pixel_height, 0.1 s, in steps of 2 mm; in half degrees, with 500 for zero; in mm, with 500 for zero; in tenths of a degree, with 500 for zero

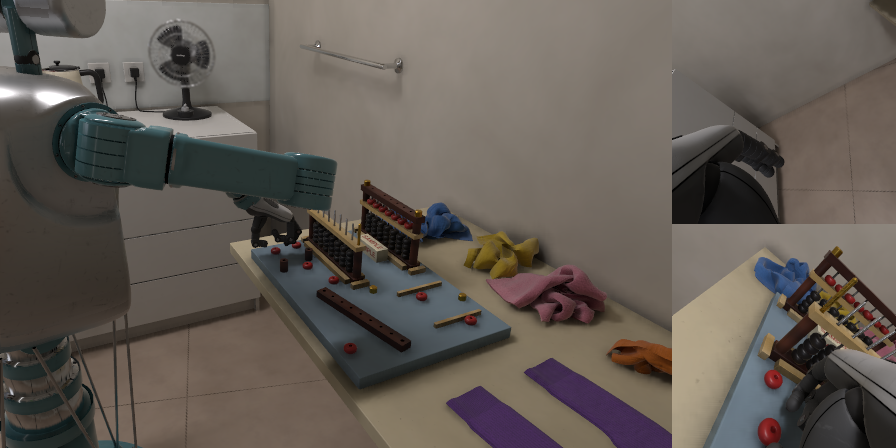R -116 546 1091, 0 100 0, 97 0 23, 21, tips 17 22 106, 17 72 108, 7 44 74. L -641 561 1307, -8 99 -11, -60 -14 -79, 96, tips 15 12 123, 21 -106 124, 4 -106 125. Base. Camera 1385, 2 40 92, 100 -4 0

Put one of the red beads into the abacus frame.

R275248419500500500499t500502500i500497500m500500500 L085209412
